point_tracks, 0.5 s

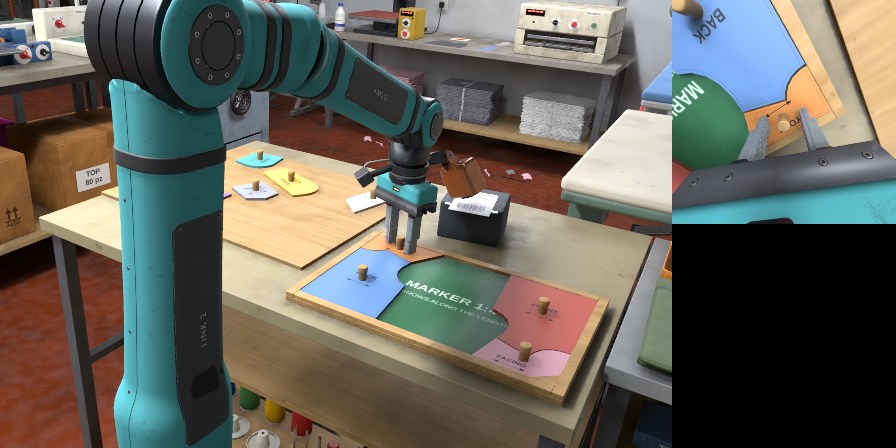R 117 32 1143, -5 91 41, -59 -36 73, 42. Camera 1322, 5 -91 -41
0: (406.1, 178.2, 1.094)
1: (411.5, 247.2, 1.120)
2: (388.8, 234.2, 1.165)

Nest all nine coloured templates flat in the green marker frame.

0: (407.0, 164.2, 1.086)
1: (412.4, 234.0, 1.112)
2: (389.3, 221.5, 1.157)
